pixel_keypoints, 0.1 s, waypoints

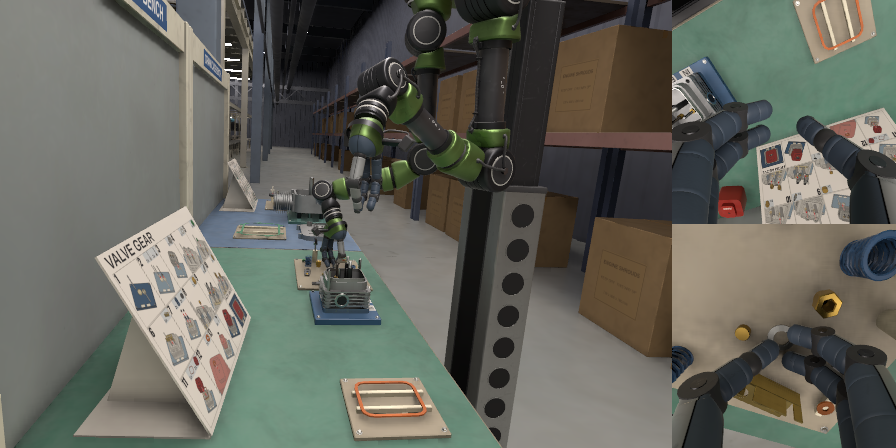R -11 131 1468, -7 98 19, -61 -19 77, 4, tips 0 -13 145, 12 11 147, -12 5 145. L 48 -39 821, -6 98 19, -38 15 -91, 20, tips 0 19 145, 12 -18 146, -12 -18 147. Base. Camera 437, 6 -98 -19

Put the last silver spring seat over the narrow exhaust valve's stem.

R498498498497551501495549496t500505498i500494498m500500500 L530369500521468503527465497t500500500i500500500m500499500 B500500500
